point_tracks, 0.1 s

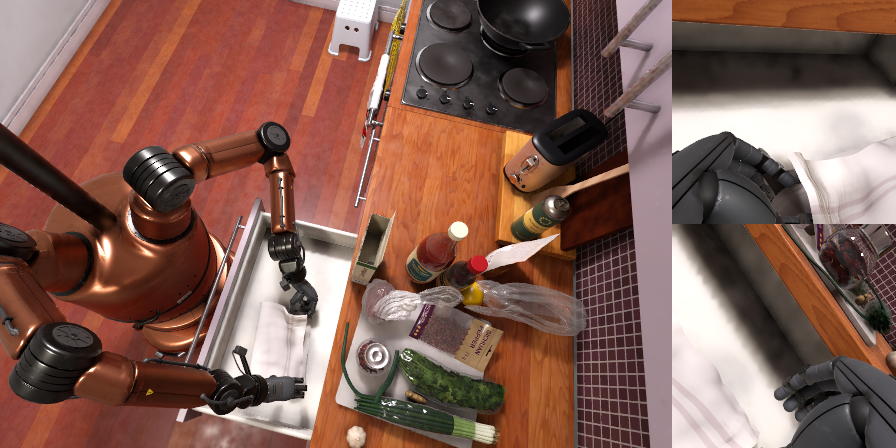R -121 403 939, 6 37 93, 100 0 -6, 45, tips 13 11 105, 18 68 105, 4 68 105, -11 68 102. L -103 257 1045, -36 89 28, -90 -25 -36, 16, tips 13 -19 104, 13 -60 106, 5 -36 62, -9 -34 56. Camera 1833, 6 -37 -93
0: (277.7, 383.8, 0.827)
1: (274.5, 381.8, 0.941)
2: (299.8, 382.5, 0.937)
3: (0.013, 0.011, 0.105)
4: (0.018, 0.068, 0.105)
5: (0.004, 0.068, 0.105)
6: (-0.011, 0.068, 0.102)
10: (313.0, 278.2, 1.011)
11: (292.4, 313.3, 1.038)
12: (304.3, 315.3, 1.052)
13: (0.013, -0.019, 0.104)
14: (0.013, -0.060, 0.106)
15: (0.005, -0.036, 0.062)
16: (-0.009, -0.034, 0.056)

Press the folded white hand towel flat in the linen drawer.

0: (277.7, 383.8, 0.827)
1: (274.5, 381.9, 0.941)
2: (299.8, 382.5, 0.937)
4: (0.018, 0.068, 0.106)
10: (313.0, 278.3, 1.012)
11: (292.3, 313.4, 1.039)
12: (304.3, 315.4, 1.052)
13: (0.013, -0.019, 0.105)
15: (0.005, -0.036, 0.063)
